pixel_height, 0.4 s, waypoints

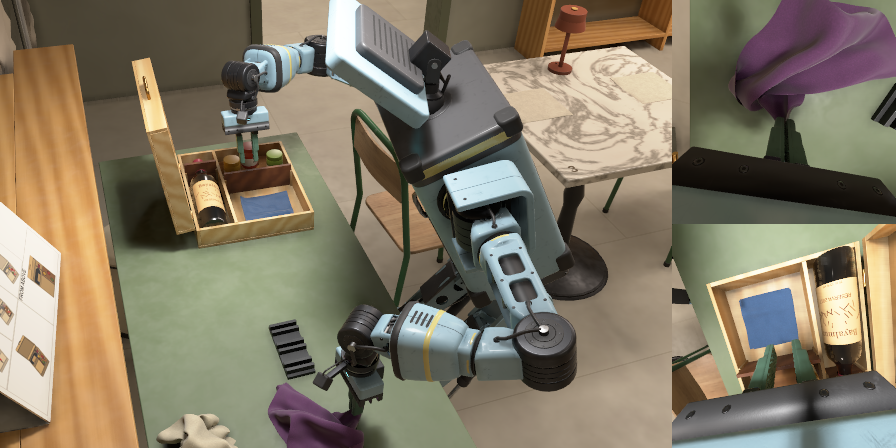R -185 1036 1567, 7 98 -19, -96 1 -29, 23. L 78 1151 887, 0 100 0, -41 0 91, 2. Base. Camera 1192, 2 62 78, 100 -3 0

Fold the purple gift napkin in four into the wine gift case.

R249154184481502495504 L354379119500500500503 B500500500
